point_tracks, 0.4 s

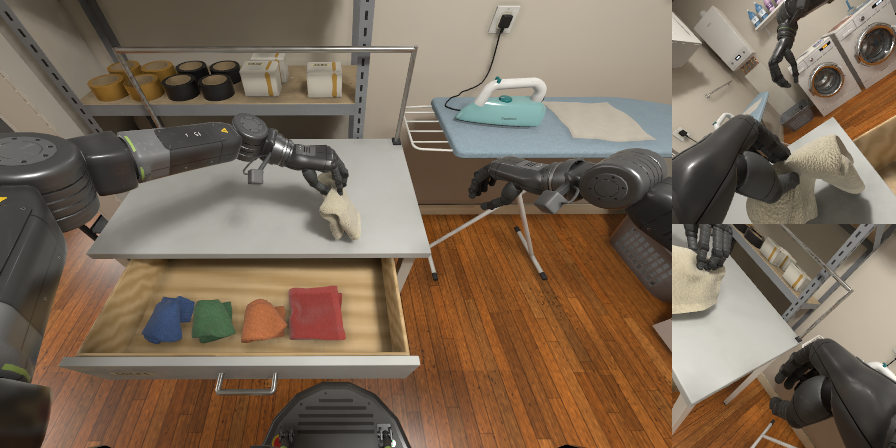R 316 -55 576, -12 45 89, -46 -82 36, 18, tips 15 31 125, 21 63 126, 4 63 125, -13 63 122, -27 65 109. L 0 -80 624, 42 56 71, -91 29 30, 9, tips 17 -31 125, 21 -54 126, 4 -54 126, -13 -53 121, -28 -49 110. Base. Head 0 49. Camera 1385, 0 -63 -77
0: (520.7, 161.5, 0.469)
1: (485.8, 204.4, 0.569)
2: (474.5, 191.0, 0.582)
3: (0.015, 0.031, 0.125)
4: (0.021, 0.063, 0.126)
5: (0.004, 0.063, 0.125)
6: (-0.013, 0.063, 0.122)
7: (-0.027, 0.065, 0.109)
10: (310.3, 150.6, 0.538)
11: (329.3, 191.1, 0.629)
12: (340.3, 187.1, 0.620)
13: (0.017, -0.031, 0.125)
14: (0.021, -0.054, 0.126)
15: (0.004, -0.054, 0.126)
16: (-0.013, -0.053, 0.121)
17: (-0.028, -0.049, 0.110)
base: (0.000, 0.000, 0.000)
head: (-0.001, 0.849)

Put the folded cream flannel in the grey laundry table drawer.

0: (520.7, 161.5, 0.469)
1: (485.7, 204.4, 0.569)
2: (474.6, 191.1, 0.582)
6: (-0.012, 0.064, 0.122)
7: (-0.028, 0.066, 0.109)
10: (324.6, 151.0, 0.504)
11: (344.7, 193.3, 0.592)
12: (353.0, 190.5, 0.585)
13: (0.017, -0.052, 0.118)
14: (0.020, -0.041, 0.121)
15: (0.004, -0.048, 0.123)
16: (-0.012, -0.052, 0.121)
17: (-0.027, -0.050, 0.109)
